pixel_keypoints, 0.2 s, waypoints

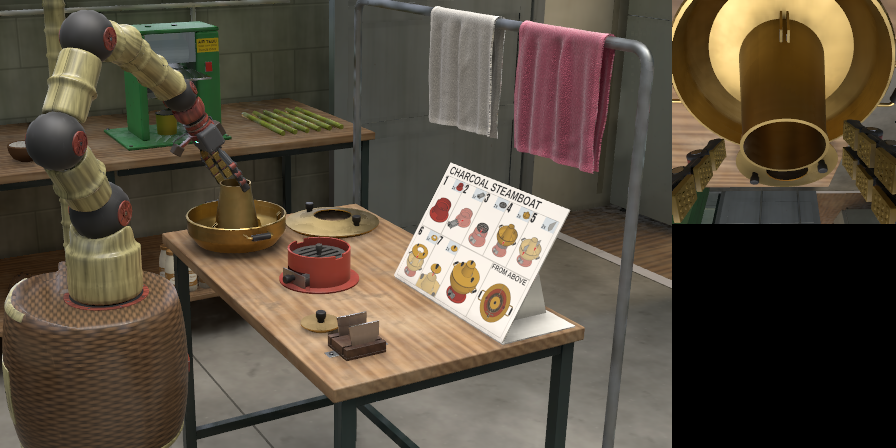R -261 -109 2467, 42 73 53, -54 -27 80, 108. Base. Camera 1620, 0 -95 -31

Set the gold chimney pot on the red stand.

R375381500405442507390430494 B500500500
